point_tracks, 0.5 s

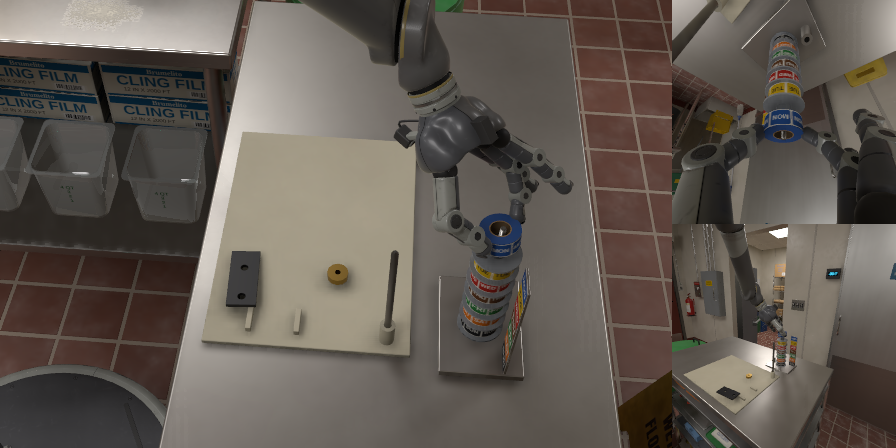R 205 0 1156, 46 82 35, 70 -57 43, 47, tips 0 -37 176, 30 98 175, 0 33 178, -30 98 176. Base. Camera 1137, 1 -62 -78
0: (457.6, 142.3, 1.115)
1: (480.1, 238.0, 1.142)
2: (513.0, 207.7, 1.171)
3: (0.000, -0.037, 0.176)
4: (0.030, 0.098, 0.175)
5: (0.000, 0.033, 0.178)
6: (-0.030, 0.098, 0.176)
base: (0.000, 0.000, 0.000)

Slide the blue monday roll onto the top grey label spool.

0: (465.7, 149.3, 1.111)
1: (484.2, 240.5, 1.153)
2: (509.9, 216.6, 1.175)
3: (0.000, -0.028, 0.174)
5: (0.000, 0.021, 0.175)
